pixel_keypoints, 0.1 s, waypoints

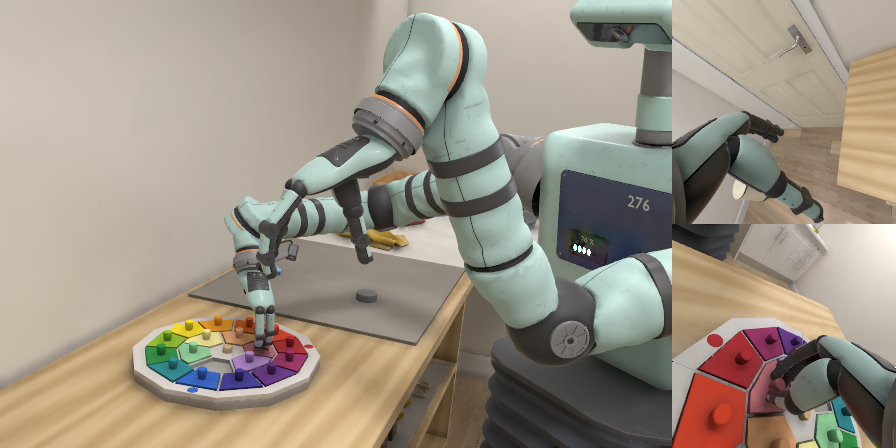R -124 193 1122, -8 97 25, 24 26 -94, 9, tips 12 28 104, 20 49 105, 5 49 105. L -16 31 606, -7 97 24, 87 -6 49, 81, tips 13 10 103, 18 -89 104, 3 -89 105. Base. Camera 504, 8 -97 -24

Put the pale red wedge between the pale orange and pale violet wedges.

R428565499423661502427675495t500495500i500506500m500506500 L490347501 B500500500
